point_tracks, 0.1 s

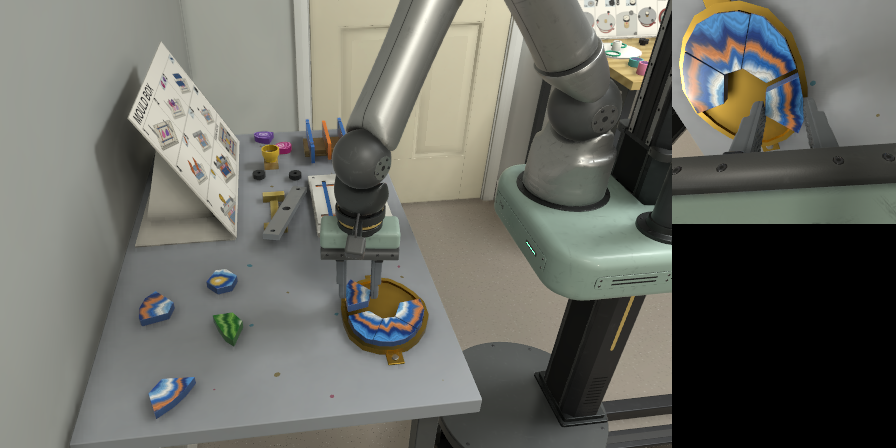R 34 99 859, 0 82 57, -100 -1 2, 37. Camera 612, 0 -82 -57
0: (359.0, 223.2, 0.791)
1: (376.1, 287.9, 0.859)
2: (338.9, 287.5, 0.860)

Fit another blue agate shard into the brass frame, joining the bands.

0: (359.0, 225.1, 0.793)
1: (374.6, 289.3, 0.861)
2: (340.3, 289.3, 0.861)
